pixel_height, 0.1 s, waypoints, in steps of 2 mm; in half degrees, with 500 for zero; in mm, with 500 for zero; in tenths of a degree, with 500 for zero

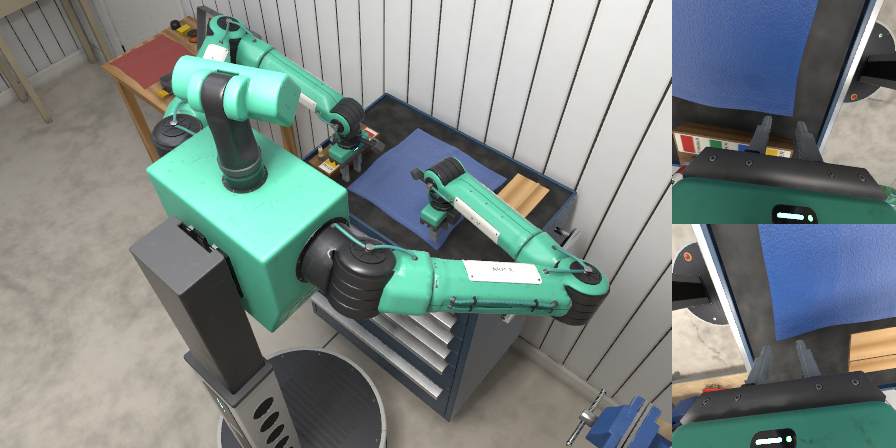R 184 1150 860, 2 100 2, 68 -3 73, 36. L -34 1149 1076, 1 100 3, -68 3 -73, 36. Base. Camera 2175, -5 79 61, 100 7 0

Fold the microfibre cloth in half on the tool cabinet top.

R437236499501500501500 L352178500 B500500500
